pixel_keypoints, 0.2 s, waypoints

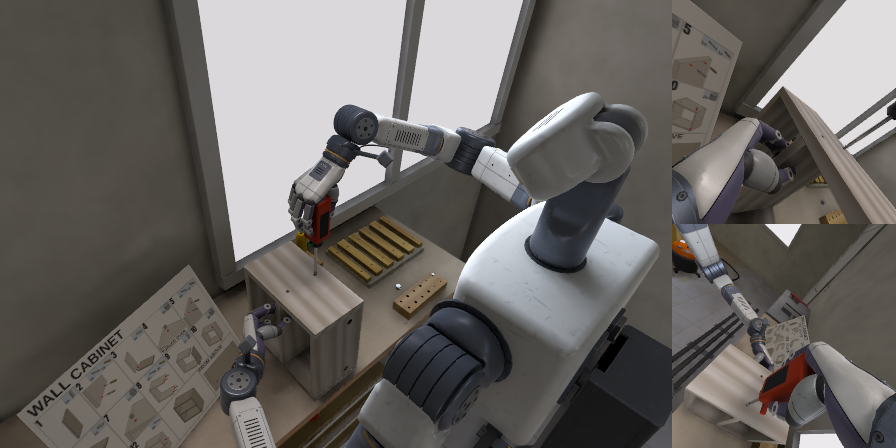R -41 2 963, -8 80 60, -72 37 -59, 36, tips 14 18 124, 21 68 126, 5 70 125, -13 62 122, -28 63 109. L -118 207 1060, 71 -28 64, 68 49 -54, 10, tips 15 -33 124, 24 -58 125, 6 -58 125, -10 -43 56, -22 -42 51. Base. Camera 1031, 4 -77 -64

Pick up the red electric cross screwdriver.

R481432509486499504471509514t505533491i499475491m499483493r500500501l500500500 L405668504450638507445630502t493478491i498512496m499512494r500500500l501501501 B500500500
